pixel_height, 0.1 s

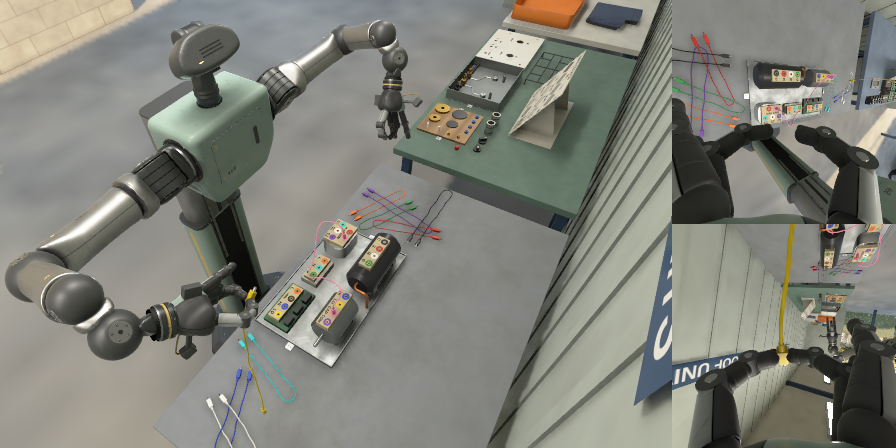R -184 692 426, 75 42 51, -63 23 74, 6, tips 0 -14 129, 23 77 146, 0 10 131, -23 86 142. L 130 833 1073, -9 83 -56, -53 -51 -68, 22, tips 0 21 129, 23 -103 129, 0 -19 130, -23 -100 132. Base. Camera 1247, -3 75 66, 100 4 0

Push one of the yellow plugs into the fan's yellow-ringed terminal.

R262296558511507503494t500506497i500501500m500489494r500503498 L387139414500500500501t500500500i500501500m500500500r500496496 B500500500
